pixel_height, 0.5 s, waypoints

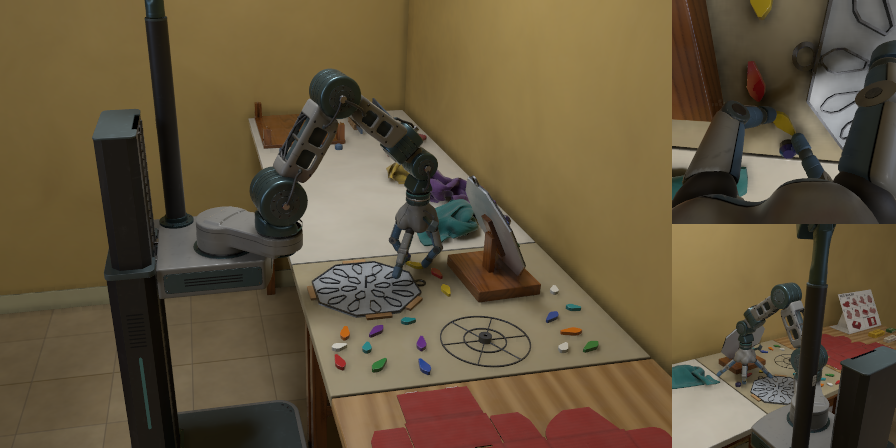R 202 862 1660, 0 100 0, -89 0 46, 36, tips 0 -27 158, 124 0 138, 0 28 158, -124 0 138. Base. Camera 884, 0 42 91, 100 0 0

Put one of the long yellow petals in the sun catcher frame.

R414258021500500500477t500507497i491500508m500490496r509500507 B500500500
